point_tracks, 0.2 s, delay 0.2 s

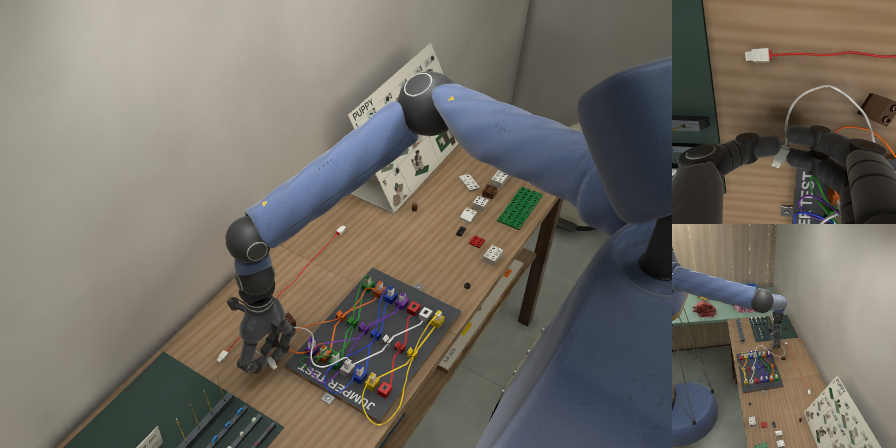R -152 298 1727, 3 75 66, 60 -55 59, 5, tips 0 -15 159, 15 10 158, -15 14 161. Base. Camera 1445, -1 -72 -69
0: (260.9, 322.0, 1.647)
1: (262.5, 361.8, 1.720)
2: (269.8, 354.5, 1.734)
3: (0.000, -0.015, 0.159)
4: (0.015, 0.010, 0.158)
5: (-0.015, 0.014, 0.161)
base: (0.000, 0.000, 0.000)

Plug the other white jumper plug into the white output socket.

0: (265.1, 310.3, 1.630)
1: (266.9, 349.7, 1.705)
2: (272.9, 343.8, 1.716)
3: (0.000, -0.010, 0.156)
4: (0.015, 0.009, 0.158)
5: (-0.015, 0.007, 0.158)
